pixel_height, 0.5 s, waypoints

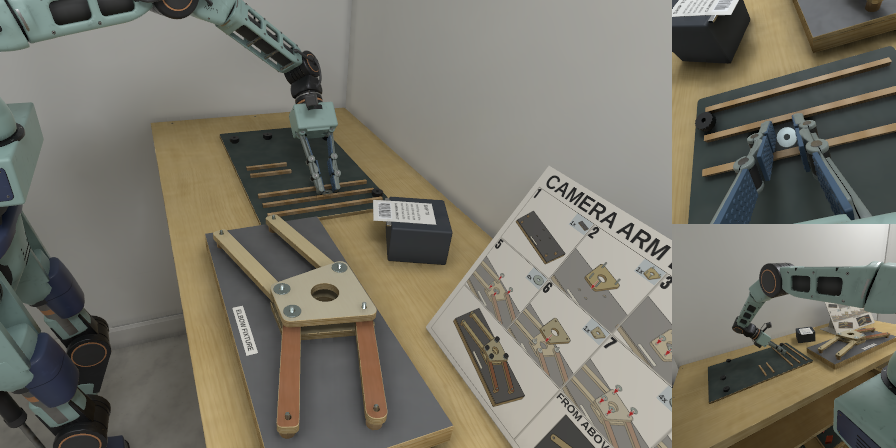R 5 509 977, 25 72 -65, -93 0 -36, 24. Base. Camera 541, 3 53 85, 100 -5 0

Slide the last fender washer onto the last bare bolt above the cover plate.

R325182032501500500495 B500500500
